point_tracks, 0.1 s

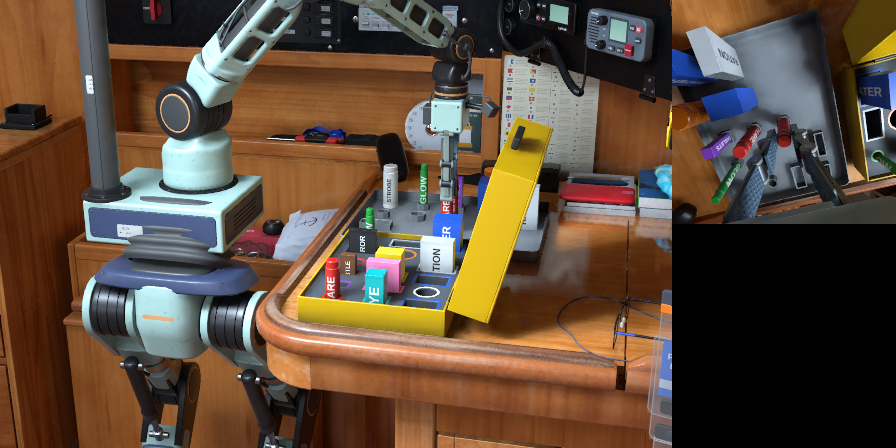R 220 -70 2024, 1 94 34, -26 33 -91, 22. Base. Camera 720, -1 -94 -34
0: (449.2, 127.3, 1.983)
1: (449.3, 183.9, 2.043)
2: (445.8, 190.2, 2.004)
base: (0.000, 0.000, 0.000)

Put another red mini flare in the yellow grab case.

0: (449.4, 121.2, 1.979)
1: (449.3, 178.4, 2.036)
2: (446.2, 183.9, 2.003)
